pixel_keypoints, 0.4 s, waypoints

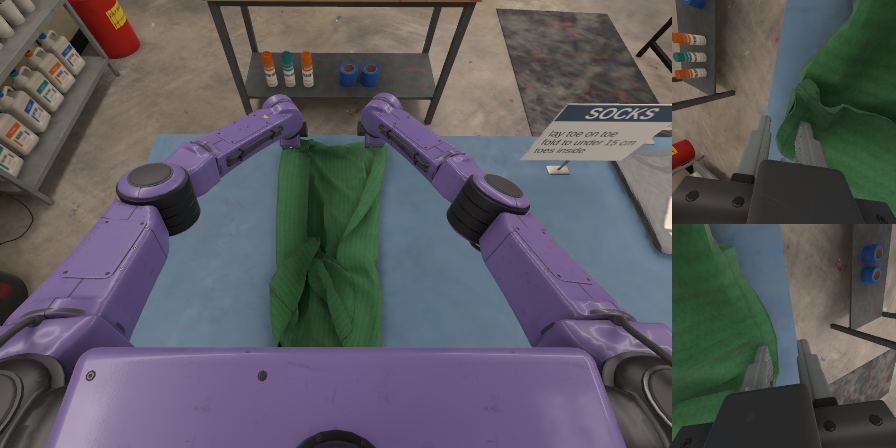R 102 -259 875, -1 -6 100, -1 -100 -6, 28. L -121 -255 874, 0 -6 100, 2 100 6, 28. Base. Head 0 63. Camera 1535, 0 -45 -89

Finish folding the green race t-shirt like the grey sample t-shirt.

R540344472533376477534345474 L449347473457375477456351476 B500500500
